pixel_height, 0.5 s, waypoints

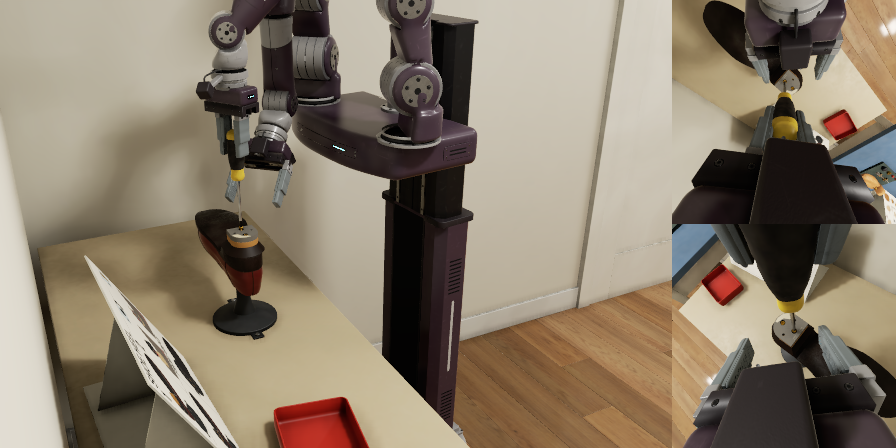R -171 518 1328, -22 71 -67, -95 0 31, 94. L -200 405 1299, 0 100 -1, 84 0 -54, 29. Base. Camera 795, 0 40 92, 100 1 0

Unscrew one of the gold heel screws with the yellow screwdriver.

R253196278 L236149388500363501471 B500500500
